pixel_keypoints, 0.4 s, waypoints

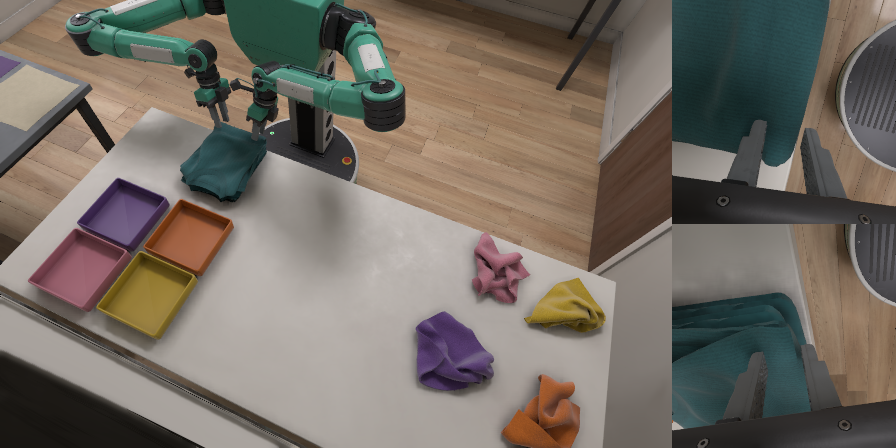R -369 -334 1296, 9 72 68, 44 -64 63, 30. L -247 -290 1275, -29 58 76, 35 -68 65, 30. Base. Camera 1049, 4 -50 -86

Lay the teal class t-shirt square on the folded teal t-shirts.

R339265389356328402366313399 L410298373418340391409356394 B500500500
